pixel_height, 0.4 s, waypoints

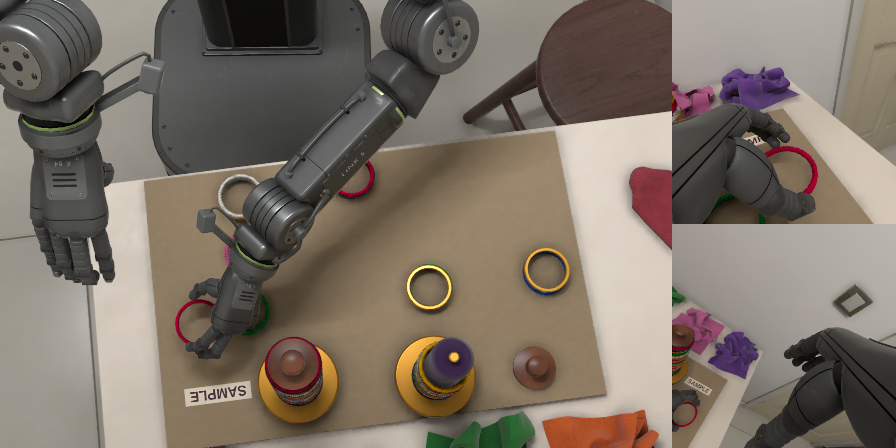R -208 902 235, 0 100 0, 2 0 -100, 81, tips 13 -10 103, 18 89 104, 3 90 105, -11 90 102, -24 88 86. L -175 1317 210, -62 78 -9, -6 6 100, 58, tips 13 -6 105, 20 -75 106, 5 -78 105, -9 -34 50, -18 -34 45. Camera 1370, 1 97 25, 100 -1 0

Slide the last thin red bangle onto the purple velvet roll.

R105220469500500500500 L296289158500469500485t500493500i500500500m500505500r500500500l500500500
